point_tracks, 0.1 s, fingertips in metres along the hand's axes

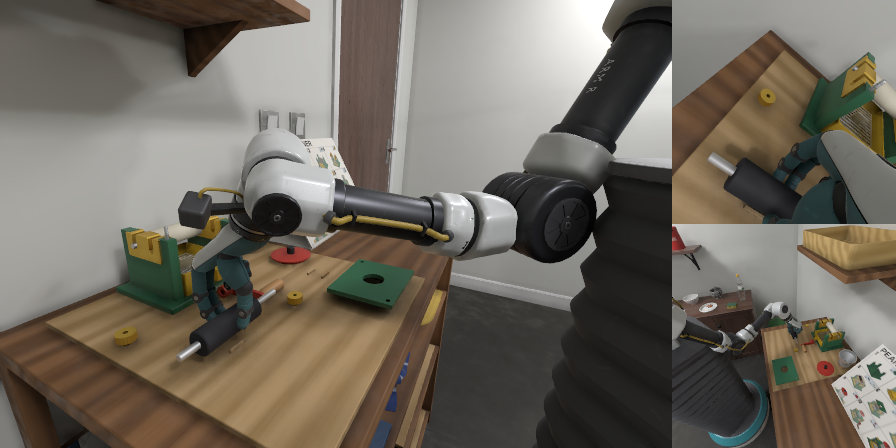R -146 127 435, 10 97 23, -88 -2 47, 29, tips 15 25 124, 24 69 125, 6 69 125, -9 40 61, -20 39 55. Base. Camera 303, 2 -96 -29
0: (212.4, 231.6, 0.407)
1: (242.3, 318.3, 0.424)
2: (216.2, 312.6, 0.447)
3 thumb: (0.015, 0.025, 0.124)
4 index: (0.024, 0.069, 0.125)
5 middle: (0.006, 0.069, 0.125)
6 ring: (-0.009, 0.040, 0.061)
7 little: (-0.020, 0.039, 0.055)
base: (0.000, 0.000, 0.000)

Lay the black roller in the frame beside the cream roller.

0: (210.3, 206.3, 0.398)
1: (236.2, 295.4, 0.418)
2: (217.6, 291.9, 0.434)
3 thumb: (0.017, 0.045, 0.118)
4 index: (0.023, 0.058, 0.123)
5 middle: (0.005, 0.058, 0.121)
6 ring: (-0.010, 0.040, 0.059)
7 little: (-0.020, 0.039, 0.053)
